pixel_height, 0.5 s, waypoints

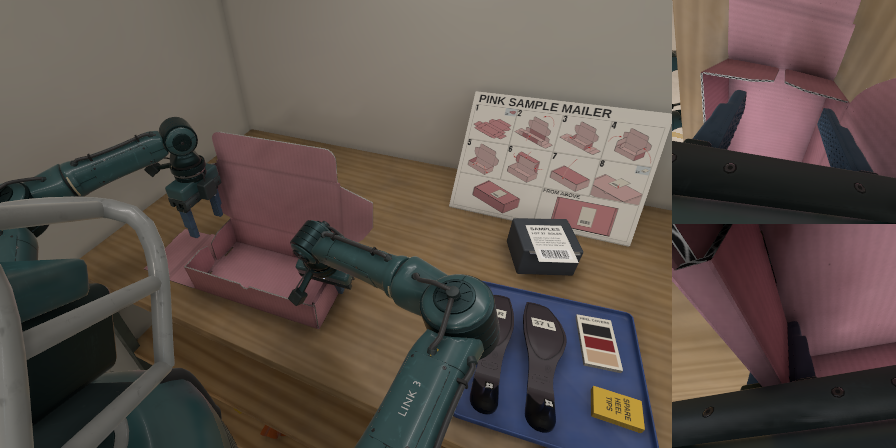R -42 676 591, 15 94 31, -92 1 39, 9. L -329 564 702, 0 100 -3, 42 3 91, 72. Base. Camera 695, -4 64 76, 100 6 0

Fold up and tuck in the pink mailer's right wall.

R350295017501506498491 L198217131499454500475 B500500500
